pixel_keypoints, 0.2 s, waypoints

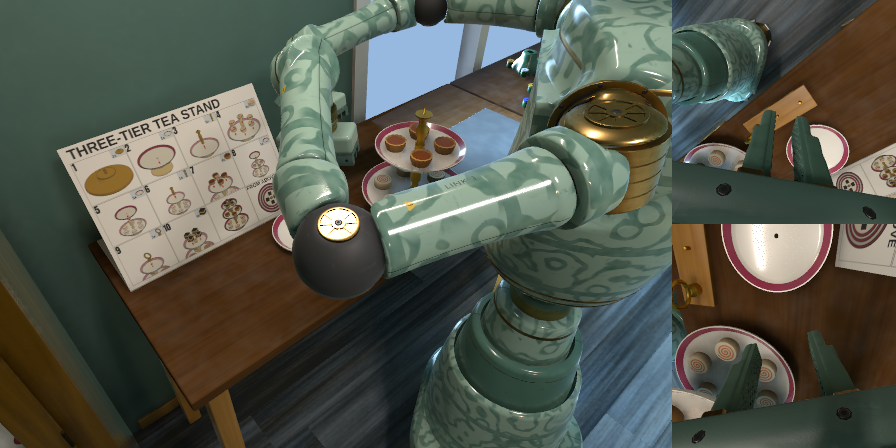R -21 -169 1048, 14 80 59, -79 -26 55, 44. L -12 -44 768, 14 76 63, -97 -4 26, 17. Base. Camera 752, 0 -74 -67

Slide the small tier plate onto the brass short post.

R478320529495403516480393522 L469385548475476543495470552 B500500500
